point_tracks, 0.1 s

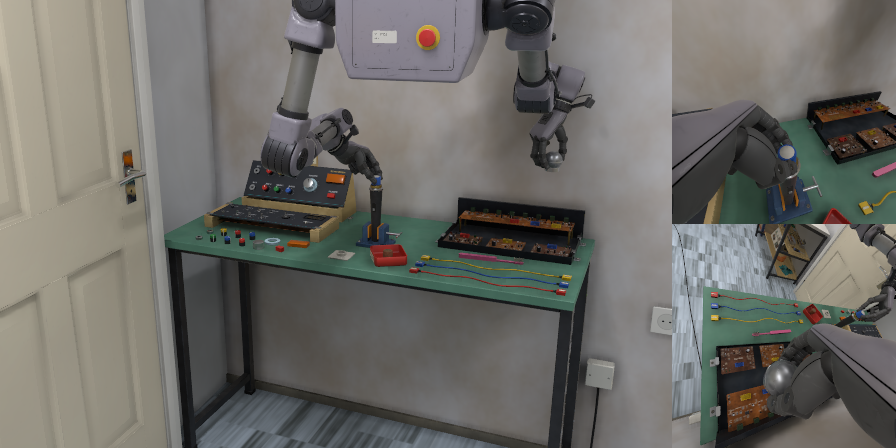R 606 -177 2089, 24 88 40, -88 38 -30, 43, tips 14 17 124, 23 75 125, 5 74 125, -12 43 55, -28 40 51. L 112 -131 2130, 53 84 9, -36 33 -87, 18, tips 15 -30 124, 22 -63 126, 5 -63 125, -12 -43 56, -28 -40 51. Base. Camera 744, -1 -95 -31
0: (546.2, 119.2, 2.041)
1: (560.7, 155.6, 2.098)
2: (542.9, 163.5, 2.079)
3: (0.014, 0.017, 0.124)
4: (0.023, 0.075, 0.125)
5: (0.005, 0.074, 0.125)
6: (-0.012, 0.043, 0.055)
7: (-0.028, 0.040, 0.051)
10: (351.9, 141.4, 2.119)
11: (372.2, 179.0, 2.114)
12: (376.4, 175.4, 2.147)
13: (0.015, -0.030, 0.124)
14: (0.022, -0.063, 0.126)
15: (0.005, -0.063, 0.125)
16: (-0.012, -0.043, 0.056)
17: (-0.028, -0.040, 0.051)
base: (0.000, 0.000, 0.000)

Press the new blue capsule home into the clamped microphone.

0: (546.3, 119.2, 2.040)
1: (558.8, 156.5, 2.095)
2: (545.2, 162.6, 2.081)
3: (0.016, 0.035, 0.121)
4: (0.023, 0.067, 0.124)
5: (0.005, 0.066, 0.123)
6: (-0.012, 0.042, 0.056)
7: (-0.027, 0.039, 0.052)
10: (351.4, 146.2, 2.117)
11: (372.3, 183.3, 2.118)
12: (374.9, 181.0, 2.139)
13: (0.024, -0.079, 0.094)
14: (0.019, -0.032, 0.111)
15: (0.005, -0.038, 0.111)
